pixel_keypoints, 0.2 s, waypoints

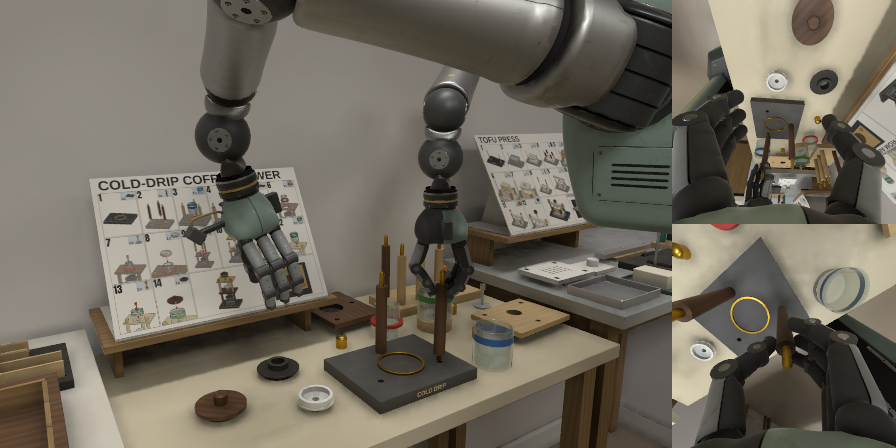R 190 113 925, 5 98 21, 100 -5 2, 17, tips 0 -17 145, 23 12 146, 0 18 148, -23 12 146. L -106 91 790, 23 92 33, -53 -17 83, 90, tips 0 55 145, 23 -53 147, 0 -53 147, -23 -53 147. Base. Camera 466, -1 -98 -20

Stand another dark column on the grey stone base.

R603499501597595501609595501t500505498i500501500m500491497r500501500 L410479501419573498447599503t500500500i500500500m500500500r500500500 B500500500
